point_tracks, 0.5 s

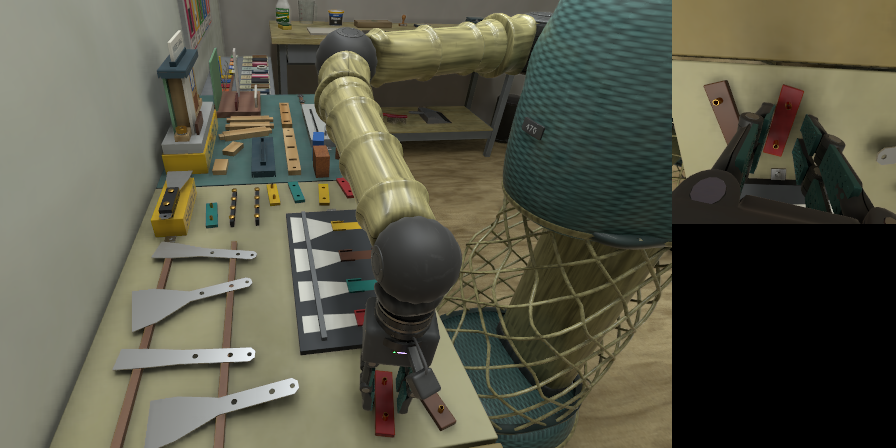R 67 221 519, -5 80 59, -100 -9 3, 33. Base. Camera 523, 4 -81 -59
0: (398.0, 329.5, 0.448)
1: (404.6, 388.2, 0.518)
2: (365.1, 384.3, 0.520)
base: (0.000, 0.000, 0.000)

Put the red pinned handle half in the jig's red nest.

0: (396.5, 338.8, 0.460)
1: (397.2, 394.4, 0.531)
2: (370.8, 391.6, 0.532)
